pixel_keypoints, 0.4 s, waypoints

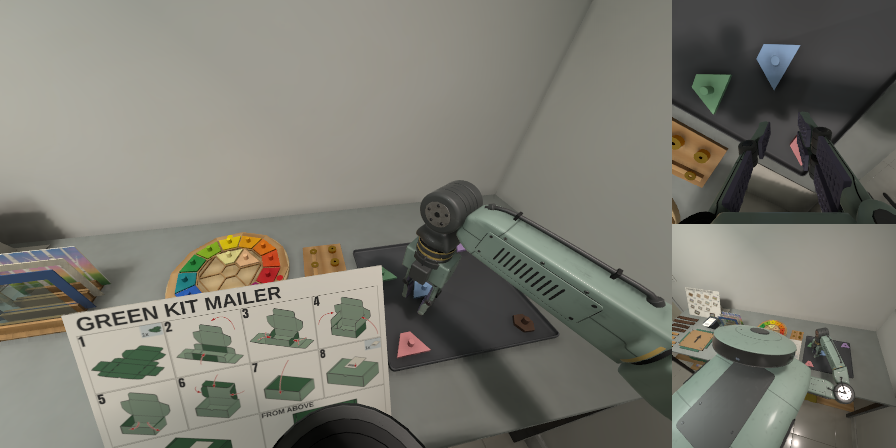R 180 161 527, 0 77 64, 70 45 -55, 34. Base. Camera 1343, 0 -77 -64

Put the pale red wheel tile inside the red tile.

R593554499567608468590606532 B500500500
